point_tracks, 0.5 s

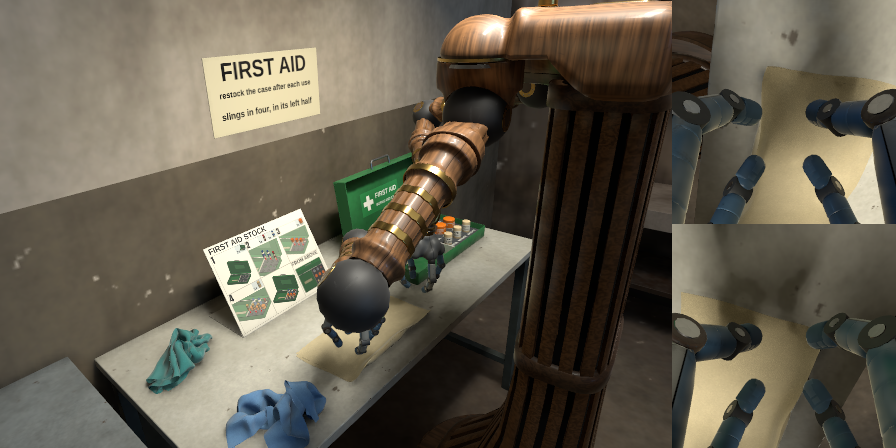R 270 185 1487, -2 90 45, 31 43 -85, 60, tips 0 -40 179, 40 0 179, 0 40 179, -40 0 179. L 47 305 1219, -2 90 44, -95 12 -29, 60, tips 0 40 179, 40 0 179, 0 -40 179, -40 0 179. Base. Camera 1678, -5 -92 -40
0: (422.0, 247.7, 1.434)
1: (412.4, 273.4, 1.521)
2: (423.9, 286.6, 1.453)
3: (0.000, -0.040, 0.179)
4: (0.040, 0.000, 0.179)
5: (0.000, 0.040, 0.179)
6: (-0.040, 0.000, 0.179)
10: (354.5, 300.2, 1.166)
11: (338.2, 340.1, 1.208)
12: (366.5, 334.4, 1.231)
13: (0.000, 0.040, 0.179)
14: (0.040, 0.000, 0.179)
15: (0.000, -0.040, 0.179)
16: (-0.040, 0.000, 0.179)
base: (0.000, 0.000, 0.000)

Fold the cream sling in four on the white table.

0: (415.9, 248.9, 1.434)
1: (405.6, 274.9, 1.519)
2: (418.9, 287.6, 1.454)
6: (-0.041, 0.000, 0.179)
10: (357.4, 299.3, 1.175)
11: (341.9, 340.0, 1.213)
12: (368.9, 332.5, 1.243)
15: (0.000, -0.041, 0.178)
